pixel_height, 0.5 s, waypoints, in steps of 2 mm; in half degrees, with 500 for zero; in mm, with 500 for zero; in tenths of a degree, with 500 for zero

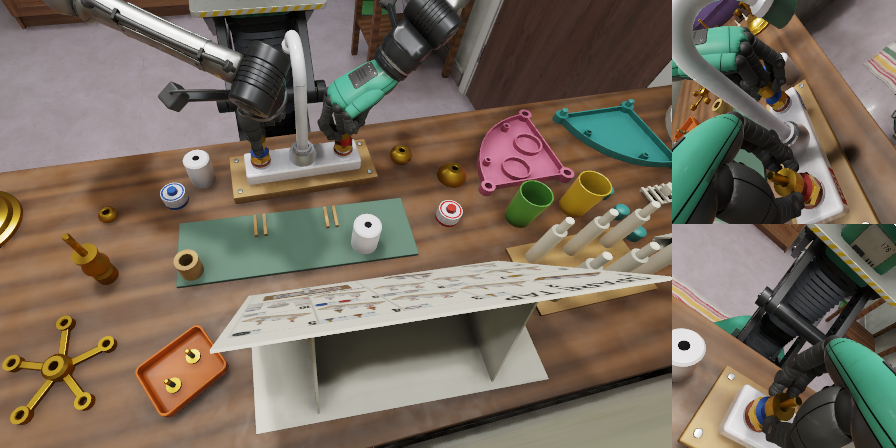R -112 474 465, -1 100 -1, -21 1 98, 18, tips 17 29 124, 24 60 125, 6 62 124, -10 43 56, -22 42 51. L 37 473 499, -2 100 1, 95 1 31, 17, tips 16 -29 124, 24 -61 126, 6 -62 125, -10 -43 56, -22 -42 51. Base. Camera 1335, 4 84 54, 100 -5 0

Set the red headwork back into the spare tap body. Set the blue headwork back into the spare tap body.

R256141429500606500485t502519494i498490497m500493497r500500500l500500500 L343129430498615499486t501481494i498511497m500508496r500500500l501501500 B500500500
